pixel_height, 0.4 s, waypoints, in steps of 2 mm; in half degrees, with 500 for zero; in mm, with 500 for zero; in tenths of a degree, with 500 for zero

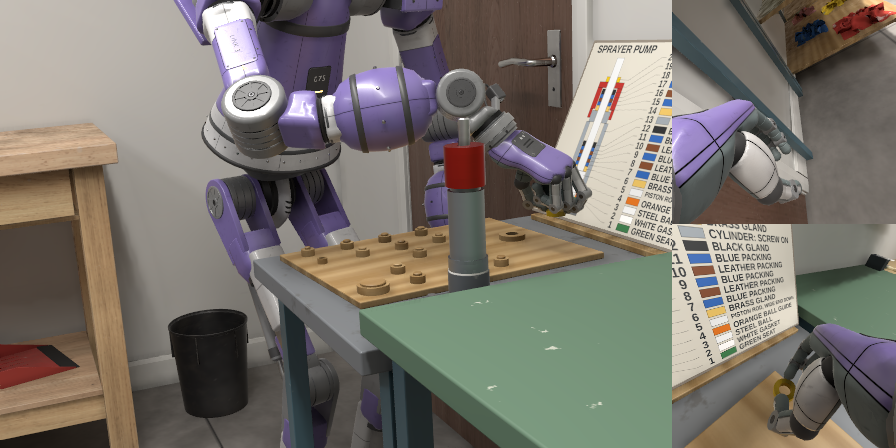R 298 288 1231, 23 94 25, 74 0 -67, 11, tips 17 27 107, 18 64 108, 6 44 68, -10 41 60. L 271 687 1701, 0 100 0, -61 0 79, 34, tips 15 -22 124, 21 -72 125, 4 -71 126, -12 -72 122. Base. Camera 1121, -2 22 97, 100 7 0

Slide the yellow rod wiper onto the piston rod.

R533172454500500500489t500505497i501493497m500500496r500501497 L490355217500499500499t500500500i500500500m500499500r500500500 B500500500
